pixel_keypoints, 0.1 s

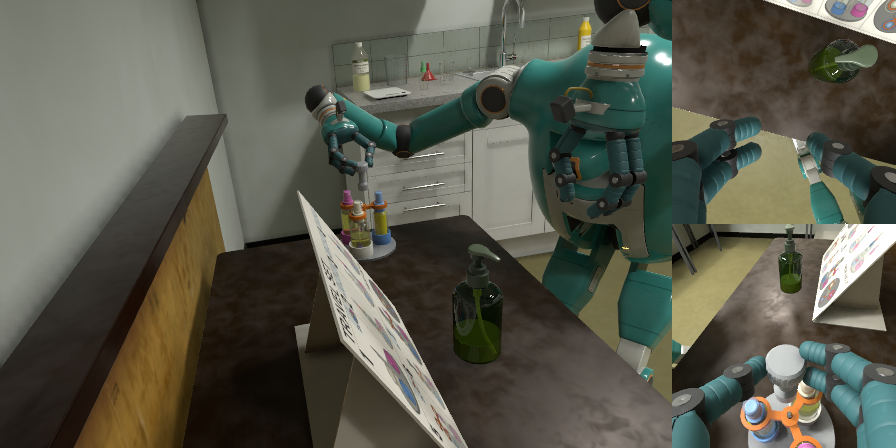R 54 -134 1096, 41 75 -53, -91 26 -34, 24, tips 0 -20 145, 12 20 146, -12 22 146. L 316 -33 621, -1 92 40, -38 -37 85, 35, tips 0 27 145, 12 -26 146, -12 -25 146. Base. Camera 527, -11 -91 -39

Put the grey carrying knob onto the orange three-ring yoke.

R501358501529407499517412503t500511496i500493498m500489497 L768317500728448503766472497t500500500i500499500m500499500 B500500500
